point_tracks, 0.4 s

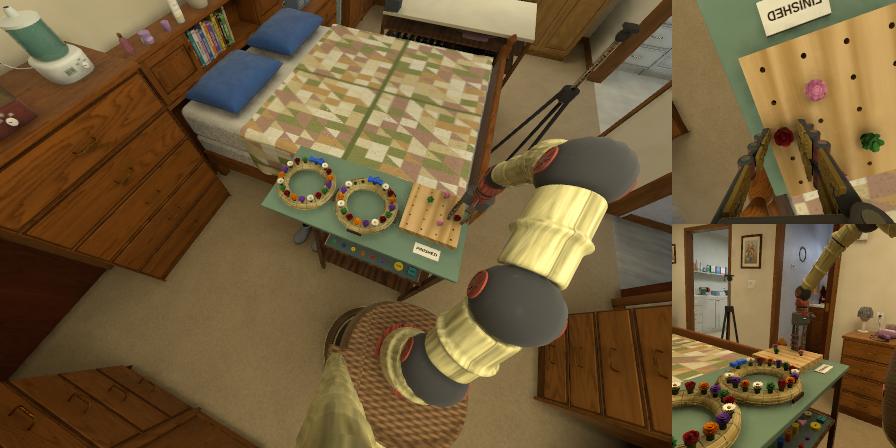R 529 -28 972, -1 45 89, -78 -56 28, 42. Base. Camera 1718, 0 -45 -89
0: (472.2, 201.6, 0.865)
1: (463.6, 220.4, 0.964)
2: (450.3, 212.6, 0.981)
base: (0.000, 0.000, 0.000)

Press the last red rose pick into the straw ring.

0: (472.2, 201.7, 0.865)
1: (461.8, 219.3, 0.966)
2: (452.2, 213.6, 0.978)
